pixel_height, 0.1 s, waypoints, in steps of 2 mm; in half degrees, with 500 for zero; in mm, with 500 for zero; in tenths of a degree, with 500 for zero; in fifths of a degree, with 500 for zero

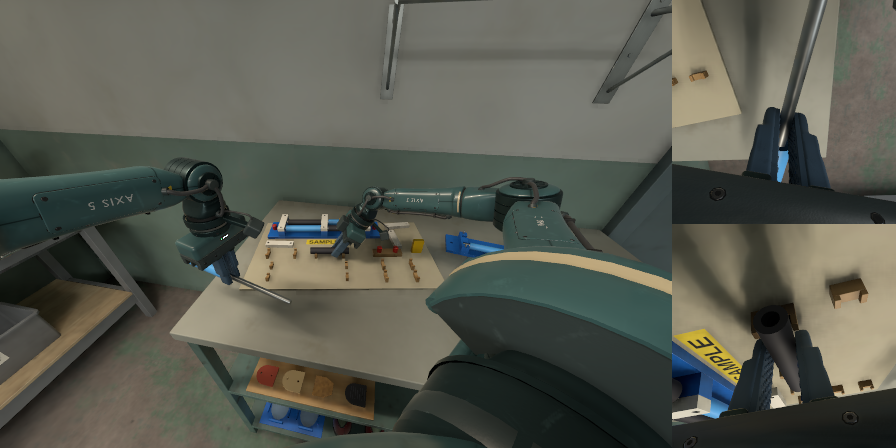R 0 456 525, -52 86 0, 0 0 -100, 20. L -217 346 320, 0 100 0, -43 0 -90, 9. Base. Head -40 34. Camera 1287, 0 56 83, 100 0 0

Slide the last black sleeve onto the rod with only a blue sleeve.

R335249416499499500480 L229274471500424501491 B500500500 E505501
